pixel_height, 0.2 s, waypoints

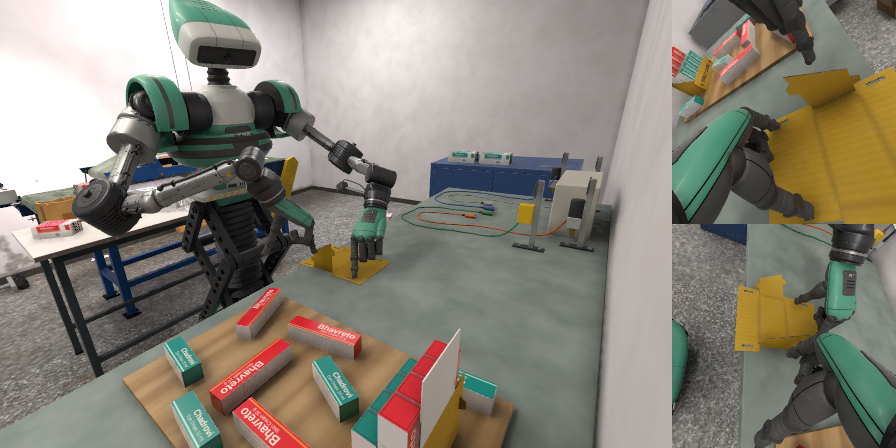R -116 300 681, -19 98 0, 91 17 37, 70, tips 15 -12 123, 15 102 125, 6 44 74, -10 40 66, -22 39 60. L 52 363 725, 2 100 1, 42 -1 91, 70, tips 17 9 123, 16 -108 123, 6 -43 74, -10 -40 66, -21 -39 60. Base. Camera 376, -2 33 94, 100 5 0

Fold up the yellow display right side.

R297251076500500500499t500500500i500504499m500500500r500500500l500500500 L362257025501500500501t497502500i499498499m500500500r499500500l500500500 B500500500
